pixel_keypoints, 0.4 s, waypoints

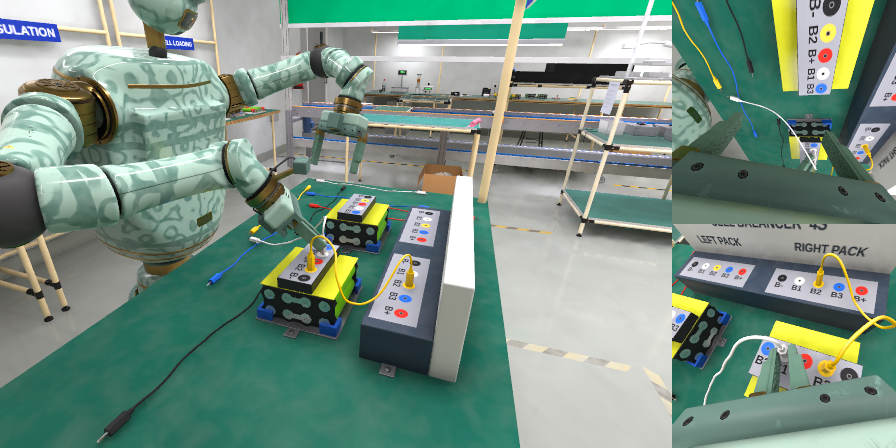R -34 33 672, 65 63 42, 19 40 -90, 13. L -6 -146 861, -24 96 12, 79 27 -55, 110. Base. Camera 431, 1 -91 -41

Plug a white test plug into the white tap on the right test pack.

R437474510480532501481539518 L508336500
